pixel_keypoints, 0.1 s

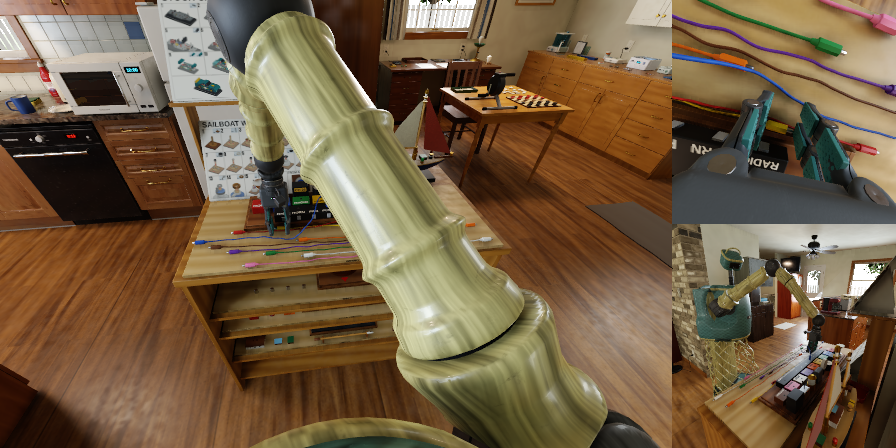R -185 9 899, 2 85 52, -99 9 -10, 38. Base. Head -29 39. Camera 620, 0 -77 -64

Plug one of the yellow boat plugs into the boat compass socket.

R438454502451502501436505502 B500500500
